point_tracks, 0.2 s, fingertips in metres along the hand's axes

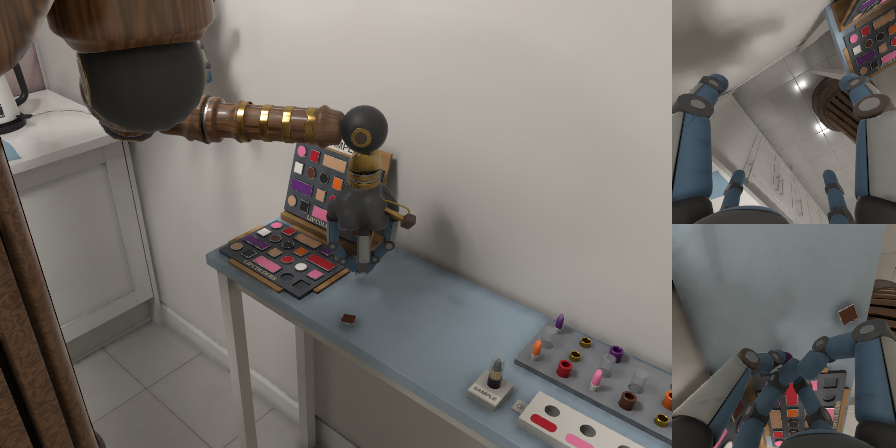R 52 78 1141, 1 85 52, -100 0 2, 7, tips 0 -10 179, 34 0 132, 0 17 178, 17 0 149. L -386 -356 1329, 0 86 51, 89 24 -40, 195, tips 0 110 179, 110 0 179, 0 -110 179, -110 0 179. Base. Camera 709, 0 -86 -52
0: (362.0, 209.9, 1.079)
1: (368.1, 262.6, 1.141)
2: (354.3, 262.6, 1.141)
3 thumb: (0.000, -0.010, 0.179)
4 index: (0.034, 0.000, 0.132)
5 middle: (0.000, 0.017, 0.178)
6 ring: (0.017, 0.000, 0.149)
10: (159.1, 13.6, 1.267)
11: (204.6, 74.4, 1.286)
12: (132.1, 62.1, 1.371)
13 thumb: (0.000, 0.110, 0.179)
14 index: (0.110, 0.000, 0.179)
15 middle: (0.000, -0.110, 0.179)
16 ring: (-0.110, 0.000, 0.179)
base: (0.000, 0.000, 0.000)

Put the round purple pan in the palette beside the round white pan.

0: (335.1, 207.6, 1.087)
1: (340.3, 260.1, 1.149)
2: (330.2, 260.1, 1.149)
3 thumb: (0.000, -0.005, 0.176)
4 index: (0.035, 0.000, 0.132)
5 middle: (0.000, 0.010, 0.174)
10: (159.2, 13.6, 1.267)
11: (204.7, 74.5, 1.286)
12: (132.1, 62.1, 1.371)
